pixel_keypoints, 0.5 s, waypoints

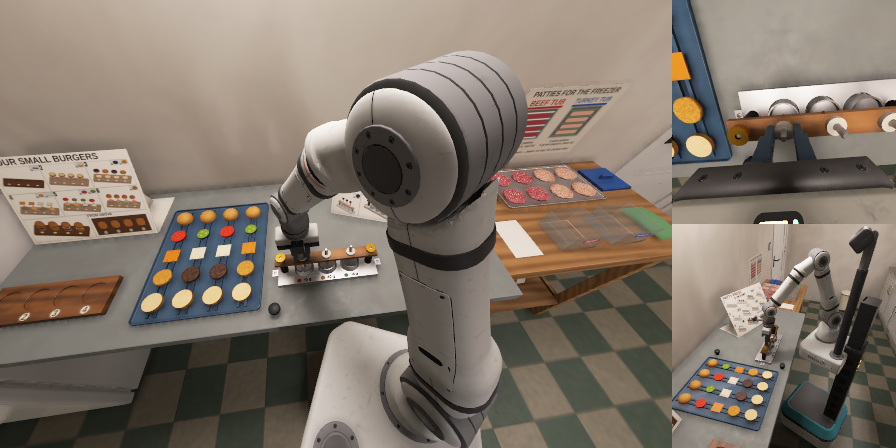R -103 93 672, 0 62 78, 99 -10 9, 25. Base. Head 15 52. Camera 684, 0 -62 -78

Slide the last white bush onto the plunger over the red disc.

R460510504455547503474543504 B500500500
